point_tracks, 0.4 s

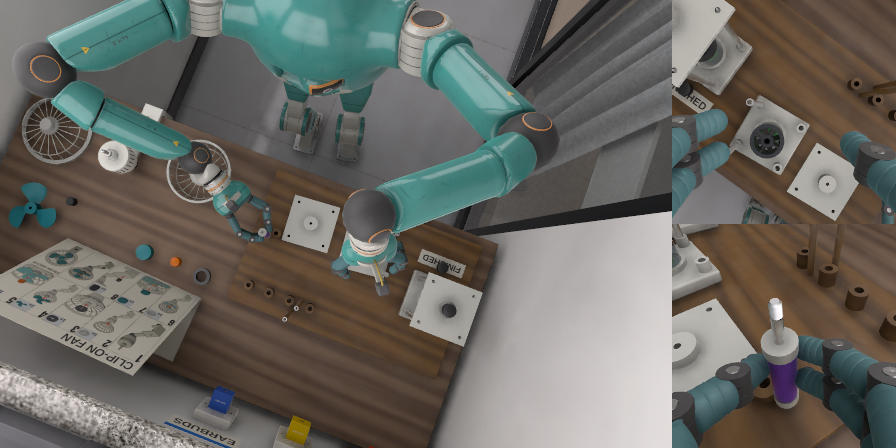R -182 18 1012, 55 70 45, -77 64 -6, 14, tips 0 -17 146, 12 13 147, -12 14 147. L 62 82 767, 8 40 91, -98 21 -1, 71, tips 0 45 146, 12 -44 147, -12 -43 146. Base. Camera 1086, 0 -7 -100
0: (228.6, 194.8, 0.958)
1: (266.5, 226.1, 1.013)
2: (255.9, 234.9, 1.011)
3: (0.000, -0.017, 0.146)
4: (0.012, 0.013, 0.147)
5: (-0.012, 0.014, 0.147)
10: (368.2, 244.5, 0.657)
11: (344.4, 272.3, 0.766)
12: (392.1, 261.7, 0.767)
13: (0.000, 0.045, 0.146)
14: (0.012, -0.044, 0.147)
15: (-0.012, -0.043, 0.146)
base: (0.000, 0.000, 0.000)

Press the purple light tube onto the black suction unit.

0: (228.5, 194.3, 0.950)
1: (264.5, 227.7, 1.004)
2: (258.2, 232.9, 1.003)
3: (0.000, 0.017, 0.125)
4: (0.012, -0.012, 0.133)
5: (-0.012, -0.013, 0.133)
10: (368.2, 244.4, 0.657)
11: (344.3, 272.2, 0.766)
12: (392.3, 261.6, 0.767)
14: (0.012, -0.043, 0.147)
